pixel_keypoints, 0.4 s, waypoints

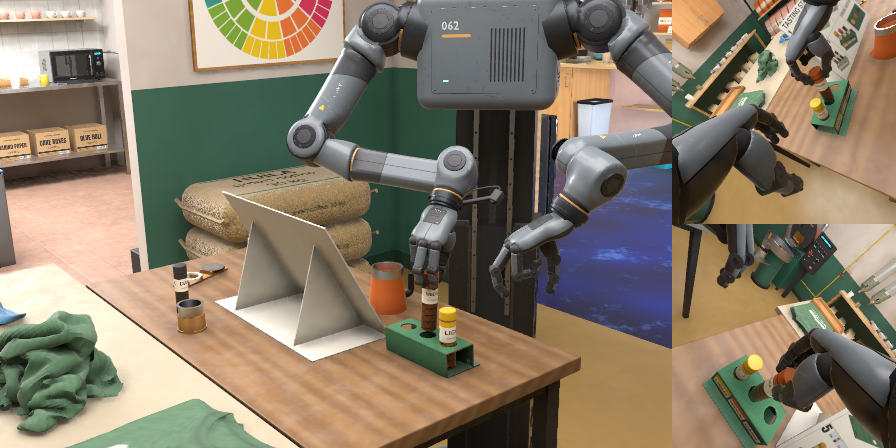R 185 104 1464, -3 96 29, -55 23 -81, 20, tips 16 29 123, 25 62 124, 6 67 124, -14 43 56. L 326 106 1323, 3 97 26, 100 -3 -2, 62, tips 17 -7 124, 27 -86 125, 6 -87 125, -13 -40 66. Base. Camera 1459, -3 -96 -26

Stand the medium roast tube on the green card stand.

R600495500599582496593588504t502520494i500494498m500487495r500499501 L691490500714590500663592500t500500500i500500500m500500500r500500500 B500500500
